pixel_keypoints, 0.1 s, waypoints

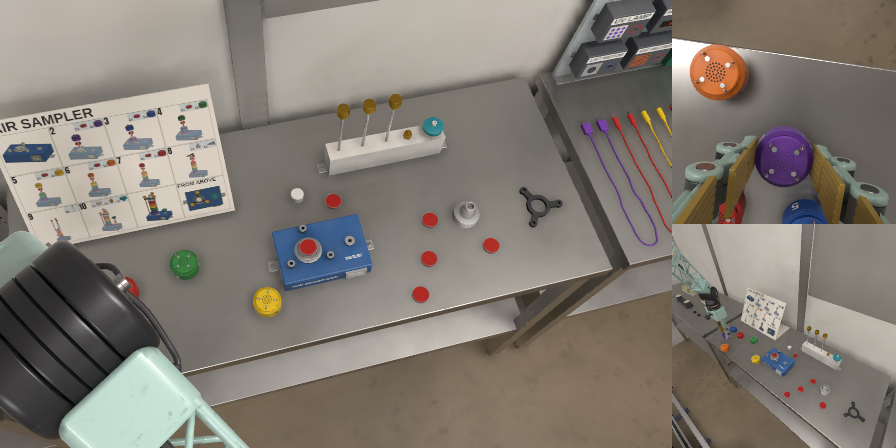R -475 206 1233, -6 41 91, -96 21 -16, 57. Base. Camera 2151, 5 -42 -91

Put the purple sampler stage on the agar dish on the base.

R249620499286641499249654500 B500500500
